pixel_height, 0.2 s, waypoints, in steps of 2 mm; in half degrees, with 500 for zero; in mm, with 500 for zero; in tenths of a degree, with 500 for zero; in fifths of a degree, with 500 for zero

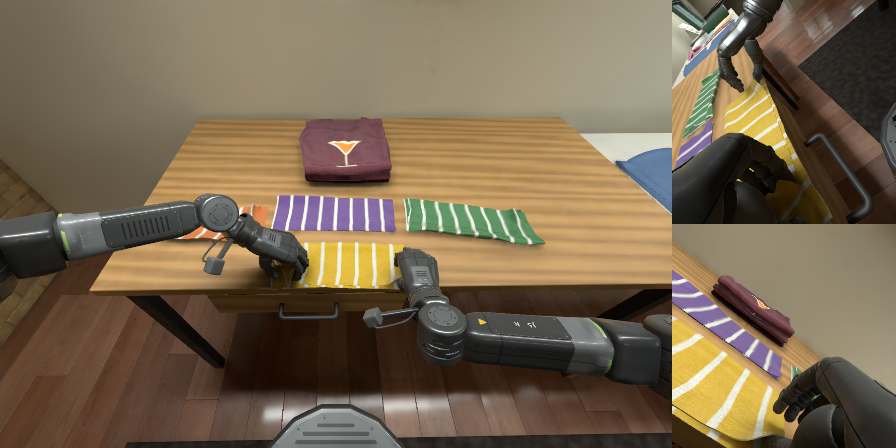R 149 549 338, 1 88 48, 1 -48 88, 20, tips 15 30 124, 21 64 126, 4 64 125, -13 67 123, -29 69 110. L -119 560 337, 0 100 0, -100 0 0, 35, tips 15 -22 125, 22 -72 126, 3 -73 127, -14 -75 123, -30 -75 111. Base. Head 0 46. Camera 1377, 0 75 66, 100 0 0

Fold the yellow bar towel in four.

R399270416500500500517t500492500i500507499m500509500r501505499l501504499 L283274408500500500523t500511499i499484497m502487498r502494498l502494499 B500500500 E499500
